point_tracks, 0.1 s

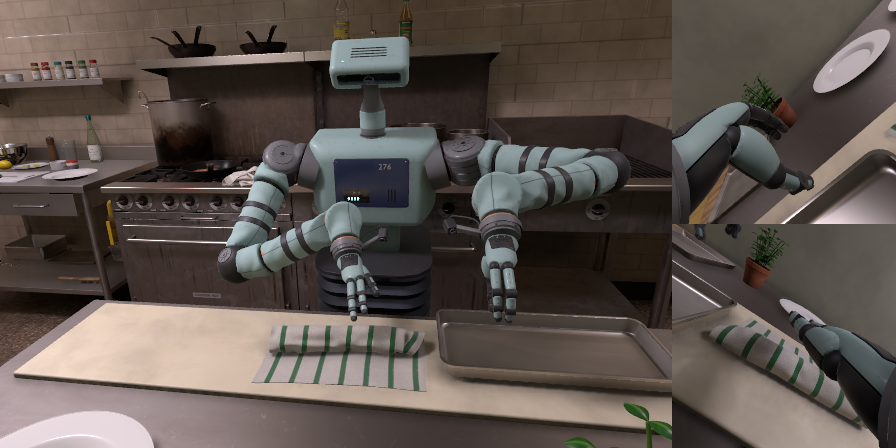R 59 165 829, 29 96 1, -18 6 -98, 25, tips 47 87 62, 23 120 81, 4 129 86. L 240 127 653, -3 100 -2, 17 2 98, 59, tips 13 -4 105, 18 -75 106, 3 -76 106. Base. Camera 477, -4 -95 -32
0: (347.7, 249.6, 0.828)
1: (367.2, 307.2, 0.851)
2: (364.7, 313.3, 0.807)
3: (0.047, 0.087, 0.062)
4: (0.023, 0.120, 0.081)
5: (0.004, 0.129, 0.086)
10: (497.5, 227.8, 0.655)
11: (491.2, 304.0, 0.692)
12: (501.2, 313.0, 0.614)
13: (0.013, -0.004, 0.105)
14: (0.018, -0.075, 0.106)
15: (0.003, -0.076, 0.106)
base: (0.000, 0.000, 0.000)

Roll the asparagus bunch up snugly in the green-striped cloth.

0: (346.6, 249.3, 0.828)
1: (366.1, 307.0, 0.851)
2: (363.6, 313.1, 0.807)
3: (0.046, 0.087, 0.063)
10: (496.8, 228.3, 0.656)
11: (490.5, 304.4, 0.692)
12: (500.5, 313.5, 0.614)
13: (0.013, -0.003, 0.105)
